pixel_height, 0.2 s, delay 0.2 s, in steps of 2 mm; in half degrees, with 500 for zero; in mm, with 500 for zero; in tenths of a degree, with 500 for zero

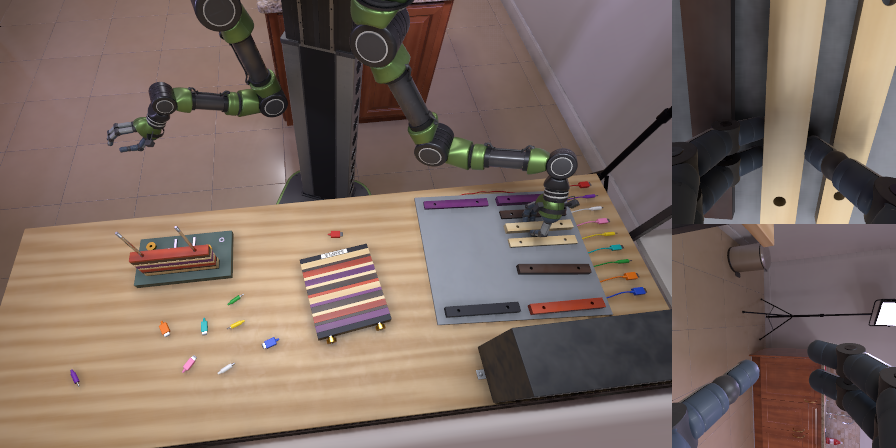R -718 954 809, -90 26 -36, -24 -97 -10, 34, tips 0 -26 146, 12 25 146, -12 25 146. L 609 1036 548, 0 100 0, 6 0 -100, 23, tips 0 21 145, 12 -20 146, -12 -19 147. Base. Camera 1923, 0 88 47, 100 0 0

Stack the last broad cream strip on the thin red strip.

R117143484500500500499t500500499i500499500m500499500 L533225475479512510484t500481493i500514495m500515494 B500500500
